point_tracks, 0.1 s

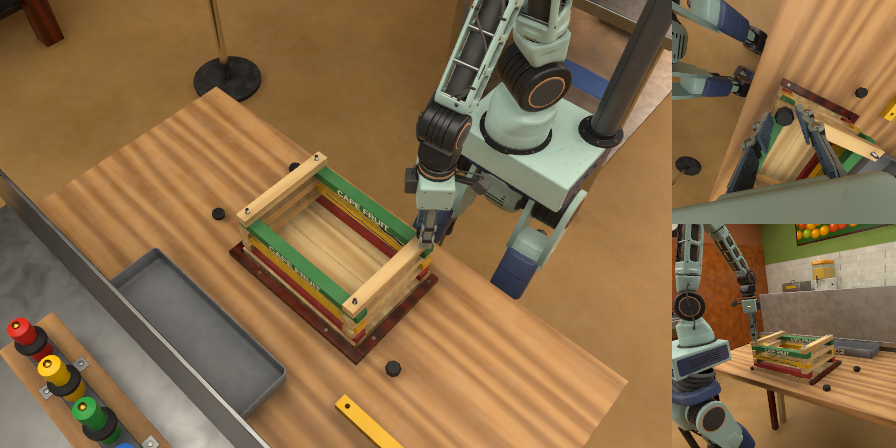R 173 10 1186, 1 58 81, -5 81 -58, 41. Base. Camera 1154, -1 -58 -81
0: (431.3, 189.7, 1.088)
1: (423.2, 215.5, 1.204)
2: (424.5, 241.3, 1.168)
base: (0.000, 0.000, 0.000)

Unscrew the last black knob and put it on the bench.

0: (431.3, 189.7, 1.088)
1: (429.2, 216.7, 1.202)
2: (418.3, 240.1, 1.170)
